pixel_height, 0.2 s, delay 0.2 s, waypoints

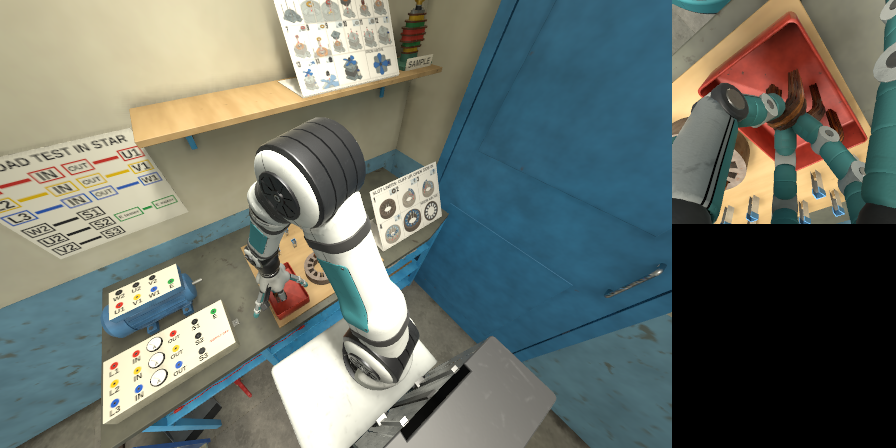R -200 749 347, 0 100 0, -58 0 82, 12, tips 0 -13 145, 96 -31 143, 8 12 146, -7 12 145, -89 -29 145. Base. Camera 885, 0 75 66, 100 0 0

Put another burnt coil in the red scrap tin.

R279291129500500500498t500528478i500500500m491474482r508475483l499500499 B500500500
